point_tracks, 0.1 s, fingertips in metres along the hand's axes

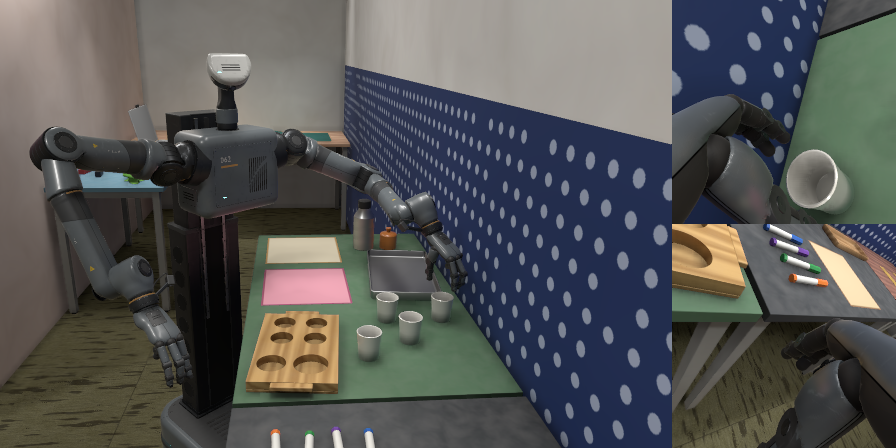R -375 318 1202, -2 95 31, 72 23 -65, 96, tips 17 -13 122, 29 106 123, 6 107 125, -18 107 121. L 305 161 1524, -2 95 31, -70 -24 68, 73, tips 17 -4 124, 28 -94 125, 6 -92 125, -13 -40 65. Base. Camera 736, 2 -95 -31
0: (164.8, 316.0, 1.165)
1: (156.3, 353.6, 1.240)
2: (182.9, 374.1, 1.164)
3 thumb: (0.017, -0.013, 0.122)
4 index: (0.029, 0.106, 0.123)
5 middle: (0.006, 0.107, 0.125)
6 ring: (-0.018, 0.107, 0.121)
10: (444.9, 240.0, 1.487)
11: (428.1, 274.4, 1.556)
12: (455.1, 284.4, 1.493)
13 thumb: (0.017, -0.004, 0.124)
14 index: (0.028, -0.094, 0.125)
15 middle: (0.006, -0.092, 0.125)
16 ring: (-0.013, -0.040, 0.065)
base: (0.000, 0.000, 0.000)

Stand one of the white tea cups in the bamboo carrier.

0: (164.7, 316.0, 1.165)
1: (156.2, 353.7, 1.240)
2: (182.8, 374.2, 1.164)
10: (445.0, 245.7, 1.495)
11: (427.2, 279.4, 1.566)
12: (456.2, 290.2, 1.499)
13 thumb: (0.017, 0.000, 0.124)
14 index: (0.028, -0.096, 0.125)
15 middle: (0.006, -0.095, 0.125)
16 ring: (-0.013, -0.040, 0.067)
